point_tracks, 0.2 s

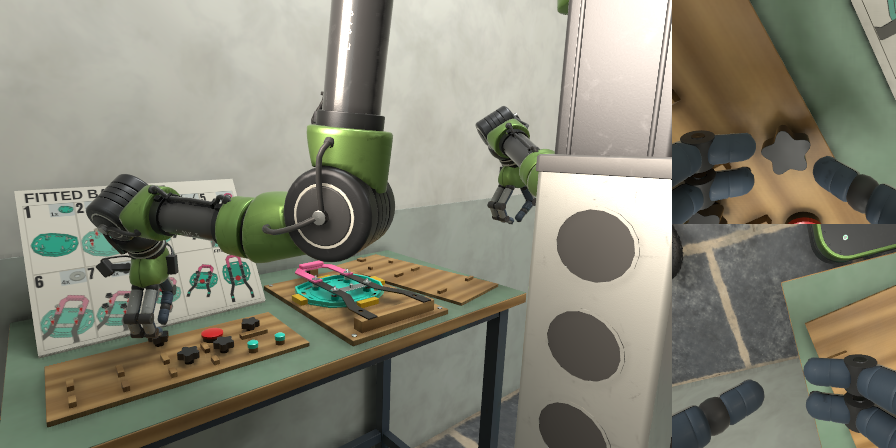R 428 -4 1040, 0 98 20, -90 9 -43, 23, tips 0 -20 129, 12 20 131, -12 20 131. L -306 182 735, 1 98 19, 0 -19 98, 34, tips 0 26 130, 12 -25 131, -12 -25 130. Base. Camera 355, 0 -98 -19
0: (515.4, 171.8, 1.017)
1: (517.9, 220.7, 1.050)
2: (505.0, 222.2, 1.031)
3: (0.000, -0.020, 0.129)
4: (0.012, 0.020, 0.131)
5: (-0.012, 0.020, 0.131)
10: (150.2, 261.7, 0.712)
11: (162.6, 322.7, 0.761)
12: (149.7, 336.3, 0.708)
13: (0.000, 0.026, 0.130)
14: (0.012, -0.025, 0.131)
15: (-0.012, -0.025, 0.130)
base: (0.000, 0.000, 0.000)

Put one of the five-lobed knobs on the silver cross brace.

0: (515.3, 171.8, 1.017)
1: (517.7, 220.7, 1.050)
2: (504.9, 222.2, 1.031)
4: (0.012, 0.019, 0.131)
5: (-0.012, 0.019, 0.131)
10: (150.9, 264.1, 0.714)
11: (163.2, 324.8, 0.763)
12: (150.3, 338.5, 0.710)
